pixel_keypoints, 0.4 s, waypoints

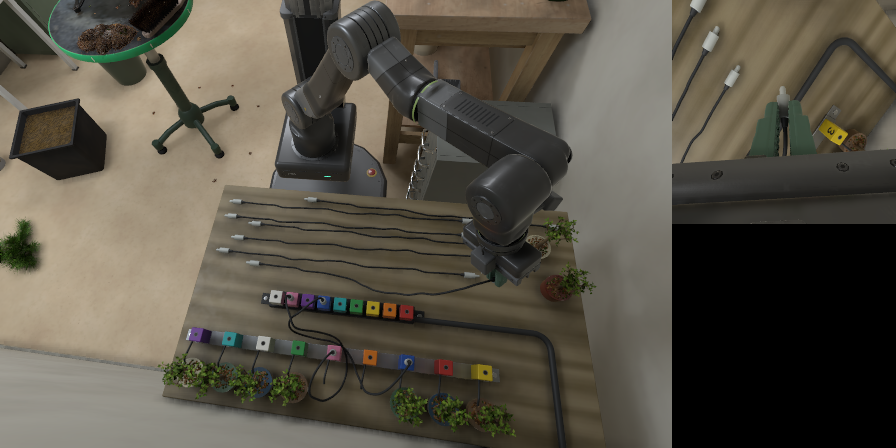R 287 93 604, 31 59 75, 49 57 -66, 8. Base. Camera 740, -7 -41 -91

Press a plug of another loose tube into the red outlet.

R636510515619580487630588500 B500500500
